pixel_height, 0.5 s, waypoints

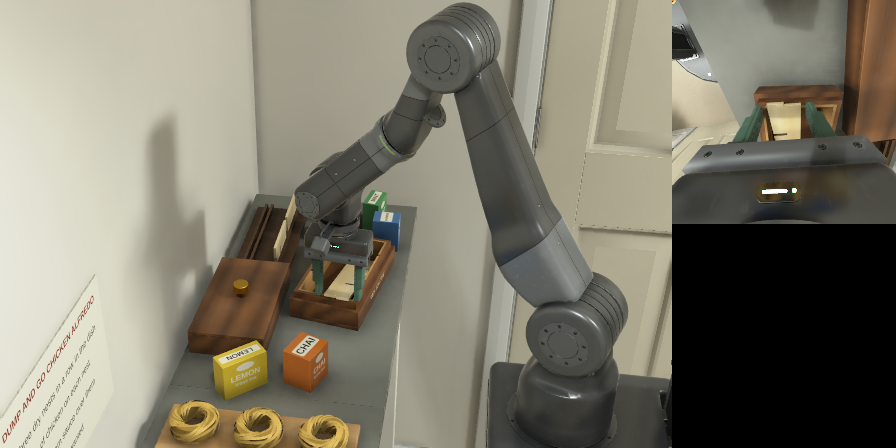R 8 985 1381, 0 100 0, -96 0 27, 60. Base. Camera 1051, 0 52 85, 100 0 0

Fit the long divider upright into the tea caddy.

R337289066500500500476 B500500500
